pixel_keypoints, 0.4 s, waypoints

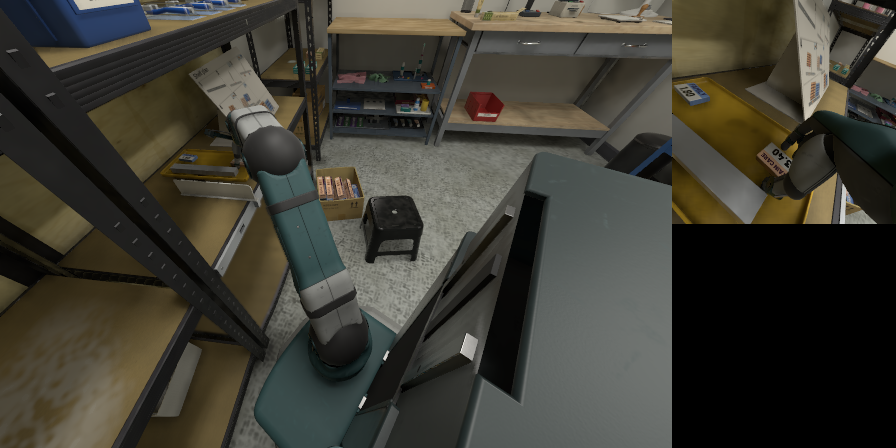R -362 -238 841, -36 63 69, -6 -75 66, 31, tips 15 15 124, 15 78 125, 6 43 74. Base. Head -54 49. Camera 1129, 0 -66 -75

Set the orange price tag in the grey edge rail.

R406361501403409506405401497t500505500i500495500m500500500 B500500500 E501500
